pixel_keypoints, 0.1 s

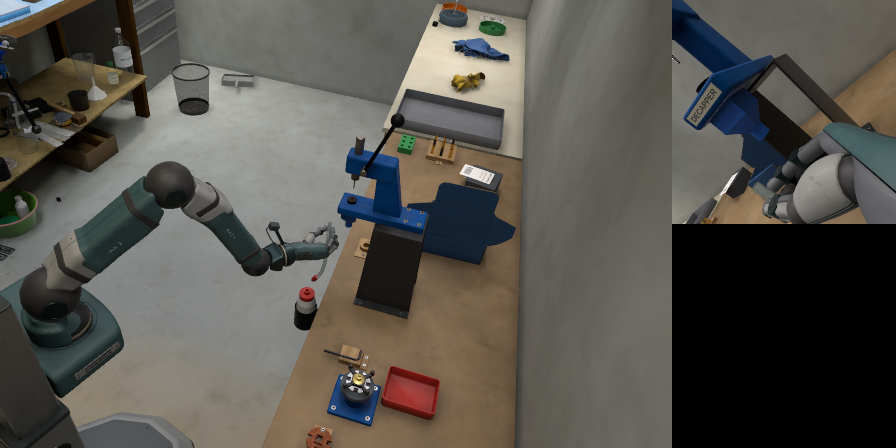R -23 20 1490, 40 -55 74, 90 41 -18, 5, tips 14 36 125, 22 55 126, 4 58 126. Base. Camera 1169, 9 -75 -66

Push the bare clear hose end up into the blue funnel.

R477548498492508497498512498t502523491i499486494m501491496 B500500500
